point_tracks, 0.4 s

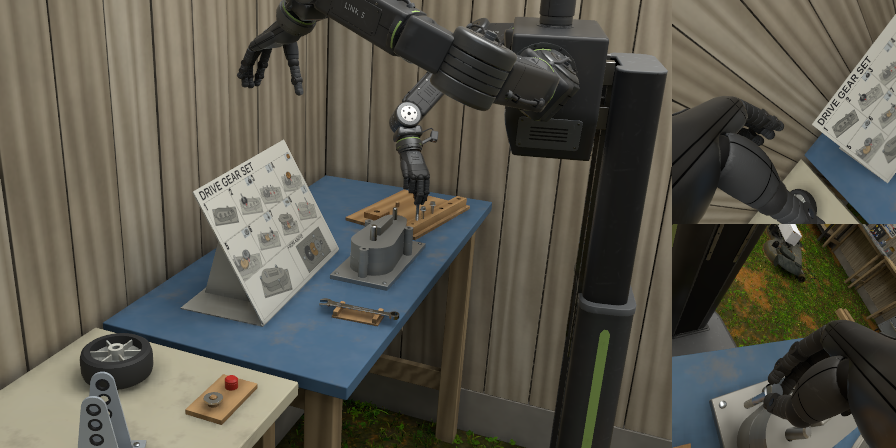R 201 -61 1944, -2 93 38, 23 37 -90, 6, tips 13 29 104, 19 49 105, 5 48 106, -8 34 48, -18 35 43. L -101 -234 1346, -2 93 37, 79 24 -56, 81, tips 13 10 103, 18 -89 104, 3 -90 105, -11 -90 102, -24 -88 86. Base. Camera 782, 2 -93 -37
0: (420.6, 150.9, 1.899)
1: (415.6, 196.3, 1.956)
2: (419.1, 200.0, 1.932)
3: (0.013, 0.029, 0.104)
4: (0.019, 0.049, 0.105)
5: (0.005, 0.048, 0.106)
6: (-0.008, 0.034, 0.048)
7: (-0.018, 0.035, 0.043)
10: (275.0, 11.2, 1.302)
11: (298.1, 88.6, 1.318)
12: (253.6, 80.0, 1.375)
13: (0.013, 0.010, 0.103)
14: (0.018, -0.089, 0.104)
15: (0.003, -0.090, 0.105)
16: (-0.011, -0.090, 0.102)
17: (-0.024, -0.088, 0.086)
base: (0.000, 0.000, 0.000)

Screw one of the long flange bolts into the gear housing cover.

0: (410.1, 150.1, 1.801)
1: (406.3, 198.5, 1.855)
2: (407.5, 201.5, 1.836)
3: (0.013, 0.039, 0.100)
4: (0.019, 0.045, 0.103)
5: (0.005, 0.040, 0.102)
